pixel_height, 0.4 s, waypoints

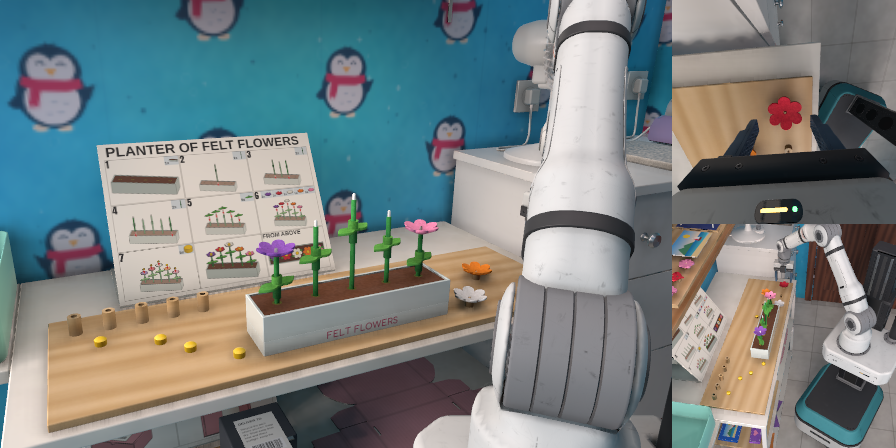R 397 383 973, -1 100 0, 44 0 -90, 74. Base. Camera 454, 0 31 95, 100 -1 0

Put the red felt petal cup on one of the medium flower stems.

R544275039500500500500 B500500500
